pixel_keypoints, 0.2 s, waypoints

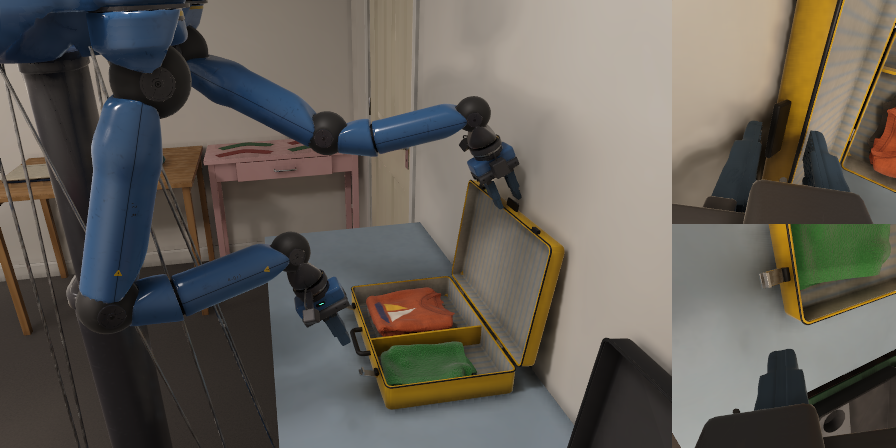R 15 228 1087, 45 79 42, 88 -47 -5, 0. L 395 -61 1237, 46 78 42, -87 49 5, 36. Base. Camera 831, -4 -92 -40

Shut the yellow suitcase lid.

R479601500501670500512661500 L653401502659474502680457503 B500500500
